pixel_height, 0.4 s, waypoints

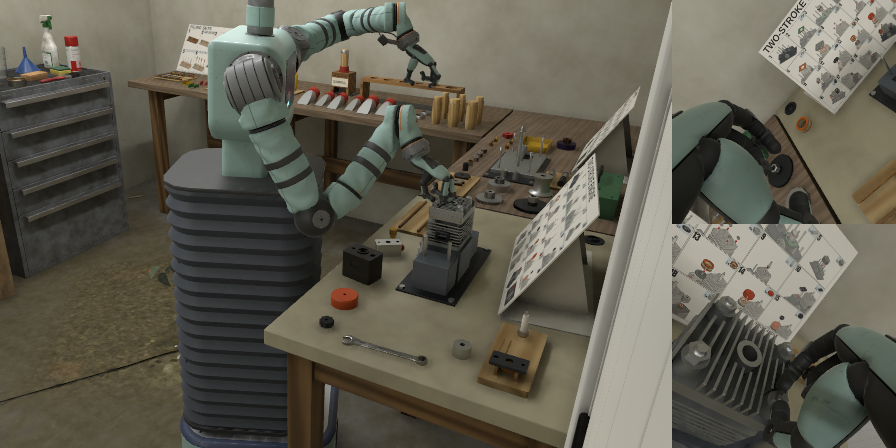R 245 510 1270, 6 100 -5, 73 -8 -68, 3, tips 11 28 91, 16 50 93, 5 38 53. L 245 329 1675, 0 100 -1, -88 0 47, 25, tips 14 -14 91, 13 -65 92, 5 -37 62. Base. Camera 694, 1 41 91, 100 -3 0

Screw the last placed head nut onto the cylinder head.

R436204183499496499501t500499500i501501500m500500501 L420086365501500500501t500500500i500500500m500500499 B500500500
